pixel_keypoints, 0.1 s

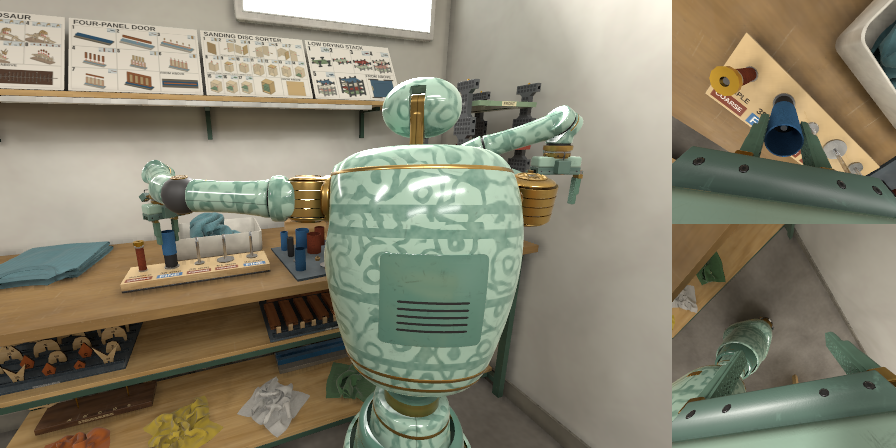R 612 -70 929, 1 97 26, 100 1 -7, 110. L -548 49 1056, 1 97 26, 63 -20 75, 41. Base. Camera 445, -1 -97 -26

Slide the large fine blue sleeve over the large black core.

R718399500 L328475504341526500325531507 B500500500
